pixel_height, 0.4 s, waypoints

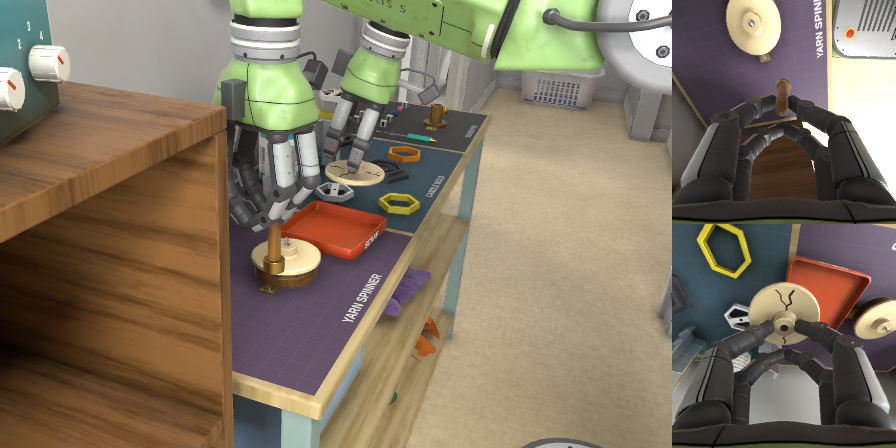R 28 288 823, -26 97 6, -22 0 -98, 19, tips 18 -17 146, 18 18 146, -18 6 142, -18 -6 142. L -57 256 549, -1 100 0, 83 1 -56, 7, tips 19 9 147, 18 -14 147, -18 -5 145, -18 5 145. Camera 386, 2 43 90, 100 -5 0

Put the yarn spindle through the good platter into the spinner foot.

R344154098500500500485t500516493i500476489m500489495r500511495 L277169144500486499493t500467477i500547465m500540467r500460467
